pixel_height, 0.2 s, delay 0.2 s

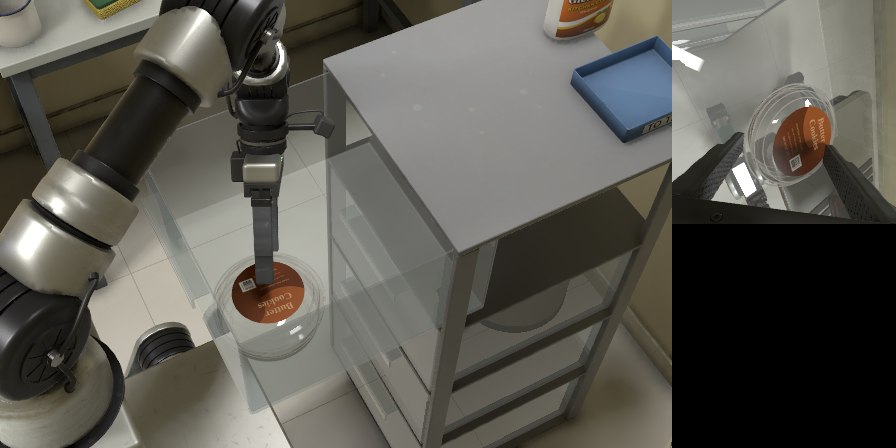R -107 1187 785, 0 85 -53, 0 -53 -85, 100. Camera 1269, -1 81 58, 100 1 0

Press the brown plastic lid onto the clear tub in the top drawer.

R266266081
